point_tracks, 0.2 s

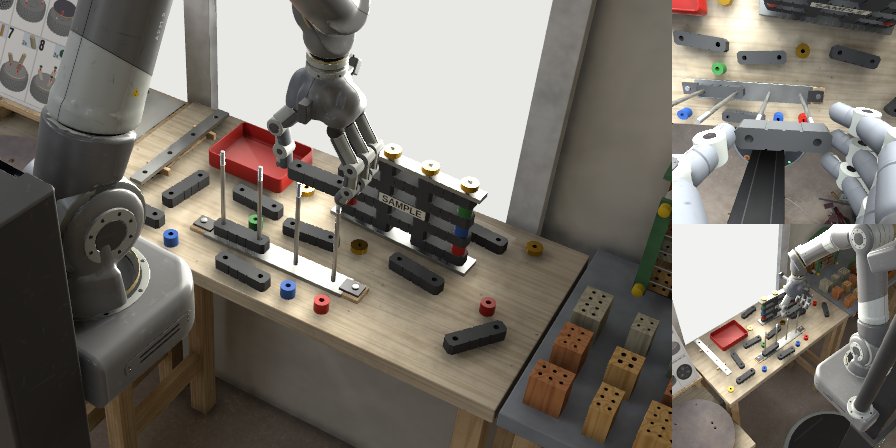R -24 -81 1549, -6 77 64, 87 36 -35, 98, tips 0 -63 175, 30 54 178, 0 59 178, -30 55 178. Base. Camera 1975, 6 -77 -63
0: (323.6, 101.9, 1.473)
1: (285.9, 155.9, 1.570)
2: (353.5, 182.5, 1.529)
3: (0.000, -0.063, 0.175)
4: (0.030, 0.054, 0.178)
5: (0.000, 0.059, 0.178)
6: (-0.030, 0.055, 0.178)
base: (0.000, 0.000, 0.000)

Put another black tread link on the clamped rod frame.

0: (325.2, 107.1, 1.479)
1: (291.4, 162.6, 1.573)
2: (350.1, 185.8, 1.537)
3: (0.000, -0.061, 0.176)
4: (0.030, 0.055, 0.178)
5: (0.000, 0.055, 0.178)
